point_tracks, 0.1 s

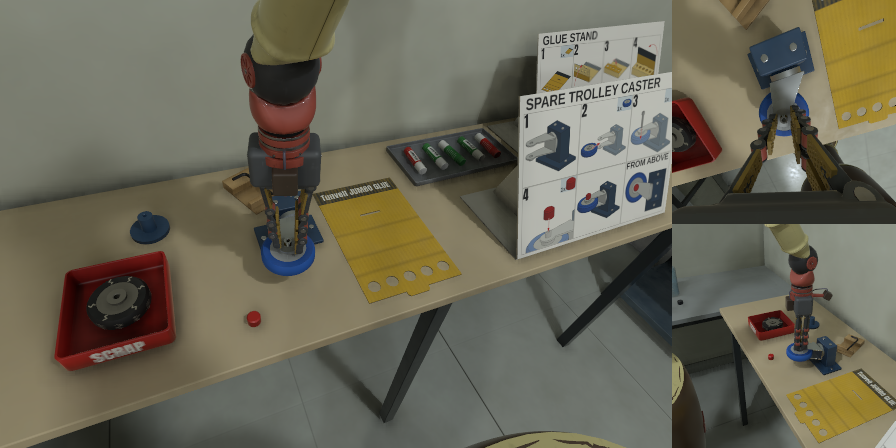R -77 19 616, -7 69 72, 99 -2 11, 21. Base. Camera 562, 6 -69 -72
0: (284.7, 176.7, 0.530)
1: (273.7, 235.3, 0.614)
2: (299.6, 234.8, 0.619)
base: (0.000, 0.000, 0.000)

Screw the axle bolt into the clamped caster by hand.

0: (284.5, 176.4, 0.530)
1: (280.2, 236.1, 0.614)
2: (292.6, 233.9, 0.619)
